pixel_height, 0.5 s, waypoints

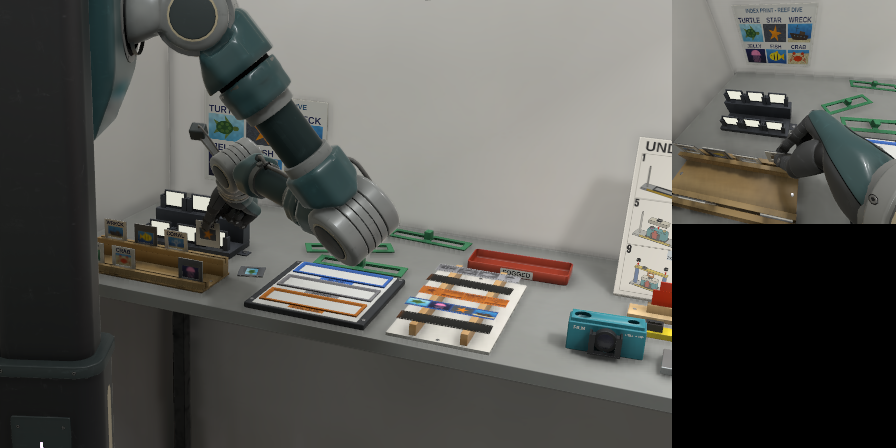R -206 554 1662, -54 80 27, 49 4 87, 0, tips 15 38 124, 17 50 125, 6 45 63, -10 41 57, -21 41 52. Base. Camera 651, 1 31 95, 100 -4 0

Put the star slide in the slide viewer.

R208182151500501500501t502513495i501494497m500500500r500502499l500501499 B500500500
